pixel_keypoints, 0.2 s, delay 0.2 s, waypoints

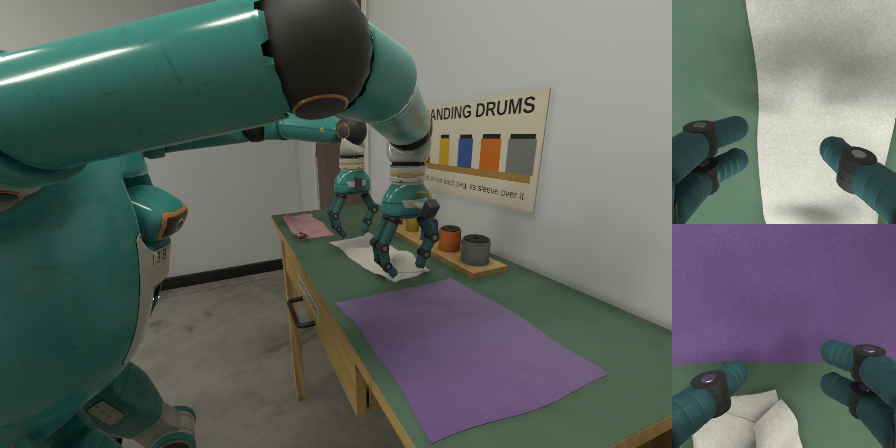R 125 71 569, 3 96 27, -94 12 -32, 46, tips 0 -32 146, 12 31 147, -12 31 147. L 44 11 788, 4 96 29, 94 -13 32, 45, tips 0 32 146, 12 -31 147, -12 -31 147. Base. Camera 1160, -5 -96 -28

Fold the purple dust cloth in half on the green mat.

R569460500584552501551562498t500500500i500499500m500500500 L515434500529502502503508498t500501500i500499500m500500500 B500433500
